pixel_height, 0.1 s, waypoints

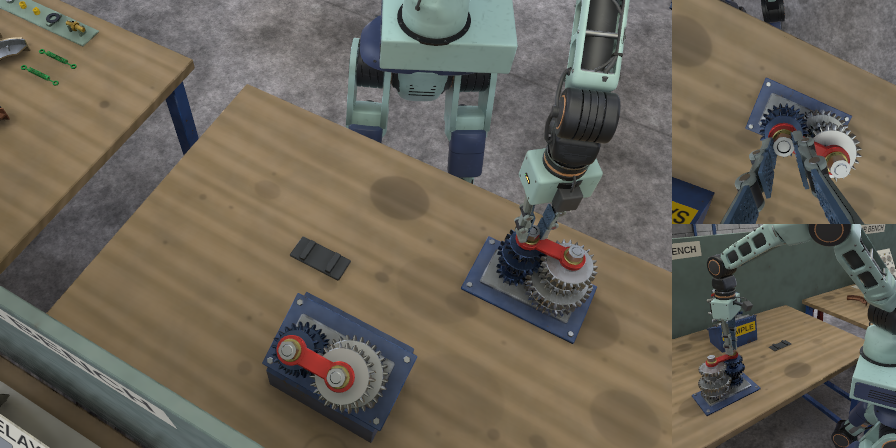R 324 944 573, 1 100 0, 99 0 16, 23. Base. Camera 1131, 0 85 52, 100 0 0

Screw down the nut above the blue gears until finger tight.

R532227186500498500491 B500500500
